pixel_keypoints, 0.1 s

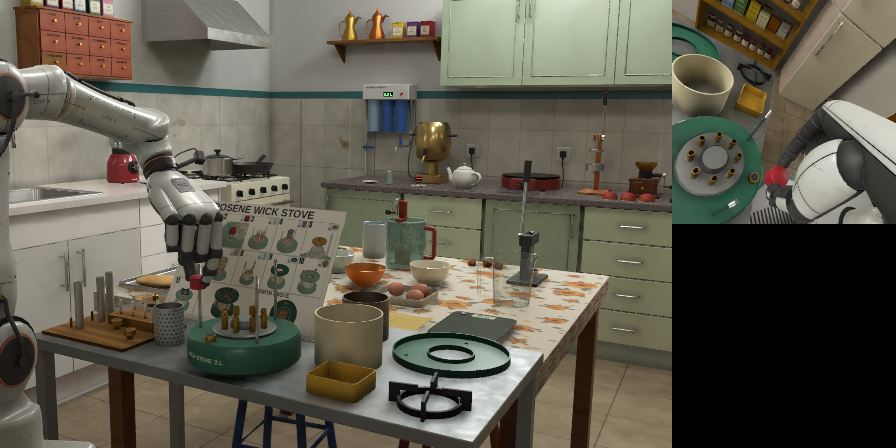R -257 92 1320, -1 98 18, 71 13 -69, 12, tips 21 43 176, 22 90 178, 9 64 89, -14 60 80, -31 59 72. Base. Camera 483, 1 -99 -15

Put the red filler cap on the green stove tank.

R369511495368604491374607497t501511497i502488497m500499500r500500500l501500501
